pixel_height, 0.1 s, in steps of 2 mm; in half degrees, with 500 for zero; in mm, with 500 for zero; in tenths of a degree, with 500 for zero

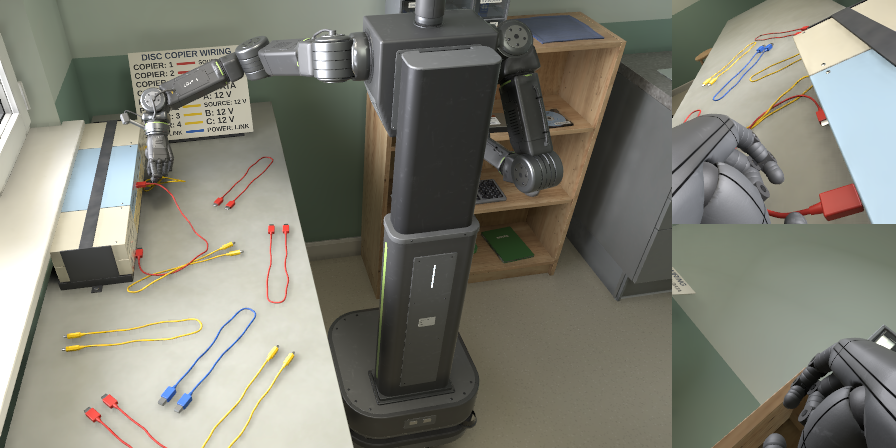R 258 848 1627, -42 49 76, -47 -84 28, 12, tips 14 22 90, 14 57 91, 5 36 62, -8 33 56, -18 33 50. L -482 882 1319, -22 96 -17, -41 6 91, 15, tips 15 -20 91, 14 -57 91, 5 -37 62, -8 -34 56, -18 -33 50. Base. Camera 1783, 0 62 79, 100 -1 0

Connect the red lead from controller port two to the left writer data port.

R419113468500500500501t500500500i500500499m500500500r500500500l500500500 L161169463500500500499t500499500i500500500m500500500r500501500l500500499 B500500500
